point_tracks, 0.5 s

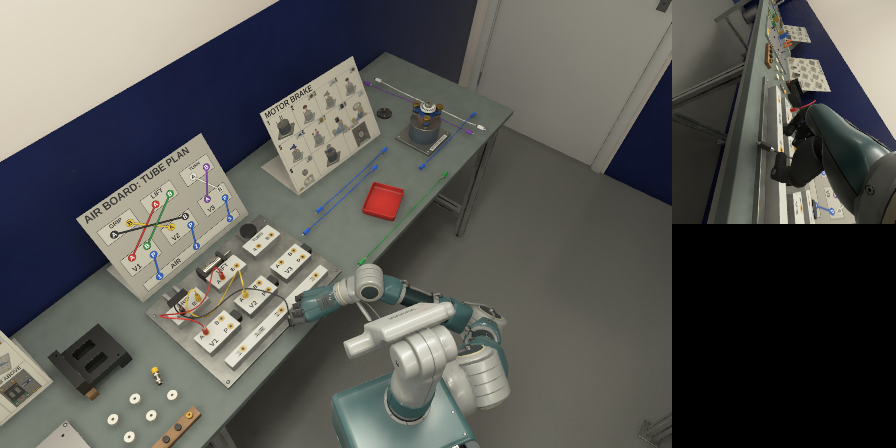R -89 242 1343, -49 29 82, -78 27 -56, 16, tips 17 25 106, 17 69 108, 6 43 74, -10 40 66, -22 39 60. Base. Camera 2100, 0 -62 -79
0: (322.6, 307.4, 1.244)
1: (307.1, 312.0, 1.353)
2: (295.8, 317.0, 1.333)
3: (0.017, 0.025, 0.106)
4: (0.017, 0.069, 0.108)
5: (0.006, 0.043, 0.074)
6: (-0.010, 0.040, 0.066)
7: (-0.022, 0.039, 0.060)
base: (0.000, 0.000, 0.000)

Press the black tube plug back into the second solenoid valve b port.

0: (321.2, 311.2, 1.266)
1: (306.1, 315.2, 1.375)
2: (294.8, 320.3, 1.355)
5: (0.006, 0.043, 0.073)
7: (-0.021, 0.039, 0.060)
